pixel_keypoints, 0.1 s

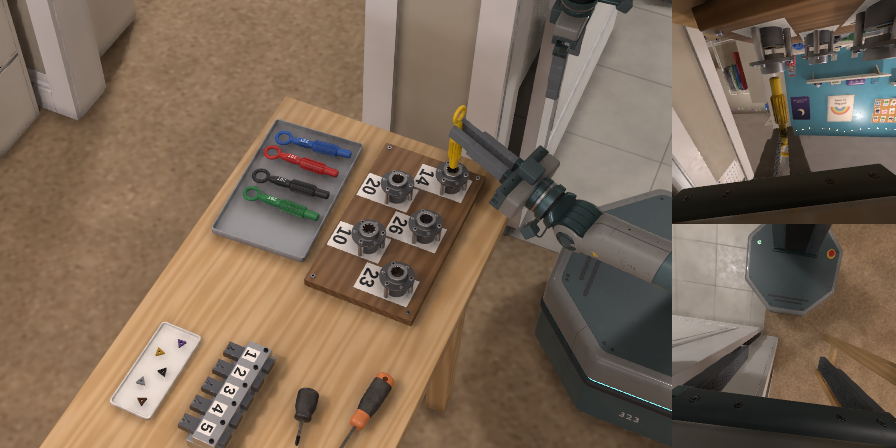R 457 -308 2249, 0 62 78, -43 71 -56, 128. L 214 -160 1916, -74 -63 21, -65 60 -47, 12. Camera 2353, 0 -62 -78

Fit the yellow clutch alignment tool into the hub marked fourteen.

R735203500736236500713306500 L677427501619366503626357500
